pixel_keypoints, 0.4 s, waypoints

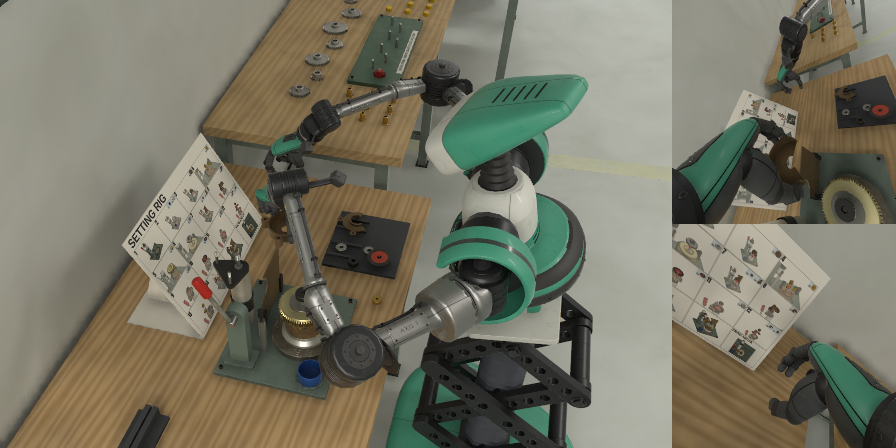R -130 -122 1872, -1 74 67, -96 -19 19, 41, tips 15 19 124, 24 75 125, 7 75 125, -10 40 66, -22 39 60. L -105 -1 1524, -1 73 68, 29 65 -70, 71, tips 15 -5 125, 24 -90 125, 6 -90 126, -10 -43 56, -22 -42 51. Base. Camera 1321, 1 -74 -67

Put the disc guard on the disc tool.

R447371500459431500439425500t499499500i500501500m500501500r500500500l500500500 L393444418402534424394496420t501479499i499511500m500511499r500500500l500500500
